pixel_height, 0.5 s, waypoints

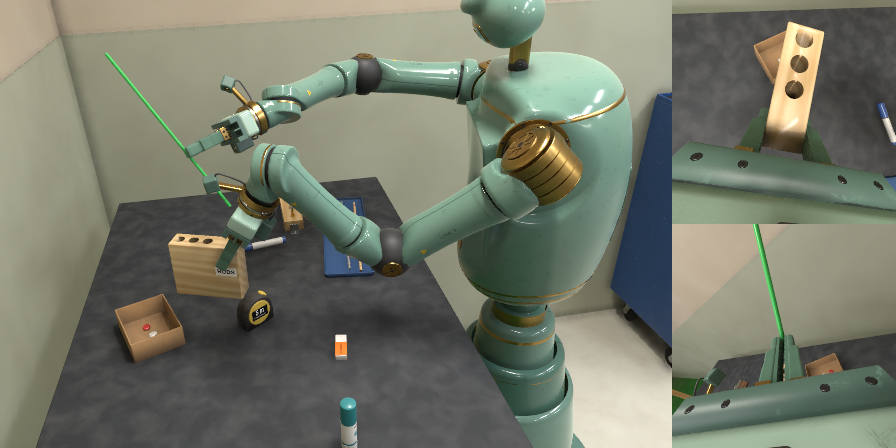R -285 397 1017, -78 21 -59, -50 37 79, 4. L -217 557 895, -50 86 9, 18 0 98, 40. Base. Camera 752, -2 48 87, 100 3 0

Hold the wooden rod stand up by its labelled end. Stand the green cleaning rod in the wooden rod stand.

R182154364510458542496 L218256195500562500461 B500500500
